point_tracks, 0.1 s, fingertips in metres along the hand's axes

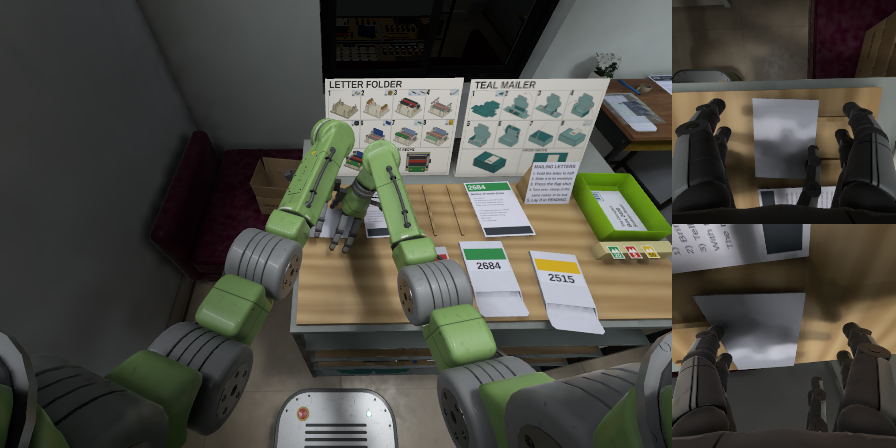R 8 6 821, -37 59 72, 0 77 -64, 126, tips 19 -74 147, 18 74 147, -18 74 147, -18 -74 146. L -65 -36 815, -23 58 79, 4 -80 60, 126, tips 18 74 146, 18 -74 146, -18 -74 147, -18 73 147. Base. Head 0 55. Camera 730, 0 -57 -82
0: (355.9, 197.4, 0.735)
1: (337.7, 206.1, 0.867)
2: (338.2, 246.3, 0.774)
3 thumb: (0.019, -0.074, 0.147)
4 index: (0.018, 0.074, 0.147)
5 middle: (-0.018, 0.074, 0.147)
6 ring: (-0.018, -0.074, 0.146)
10: (319.9, 180.7, 0.721)
11: (314.0, 191.0, 0.859)
12: (309.7, 231.3, 0.771)
13 thumb: (0.018, 0.074, 0.146)
14 index: (0.018, -0.074, 0.146)
15 middle: (-0.018, -0.074, 0.147)
16 ring: (-0.018, 0.073, 0.147)
base: (0.000, 0.000, 0.000)
head: (0.001, 0.959)

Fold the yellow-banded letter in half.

0: (356.6, 195.1, 0.732)
1: (338.1, 205.9, 0.863)
2: (338.6, 244.4, 0.768)
3 thumb: (0.021, -0.066, 0.149)
4 index: (0.018, 0.074, 0.146)
5 middle: (-0.018, 0.074, 0.146)
10: (320.0, 180.7, 0.720)
11: (314.1, 190.9, 0.858)
12: (309.7, 231.3, 0.771)
15 middle: (-0.018, -0.073, 0.147)
16 ring: (-0.018, 0.074, 0.146)
